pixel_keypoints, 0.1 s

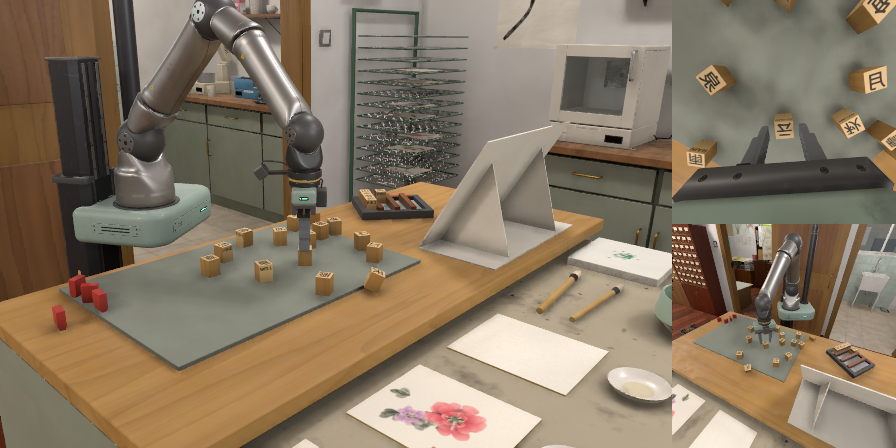R -65 36 1234, -1 95 31, -2 -31 95, 42. Base. Camera 468, 1 -95 -30

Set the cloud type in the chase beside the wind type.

R468449503468541503468526503 B500500500
